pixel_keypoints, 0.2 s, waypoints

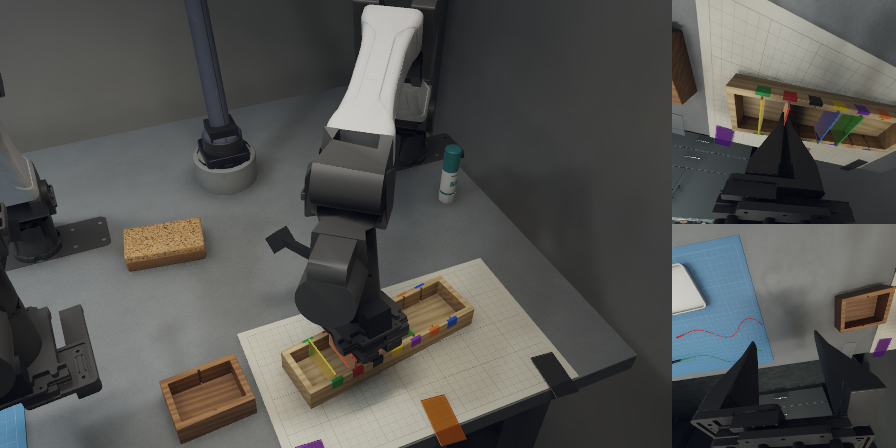R -295 149 650, 4 74 68, 90 -32 30, 75. L 5 143 781, 10 83 54, 84 -36 40, 1. Camera 656, 0 -75 -66

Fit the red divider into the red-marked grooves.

R156602500 L493563503509677503497686506
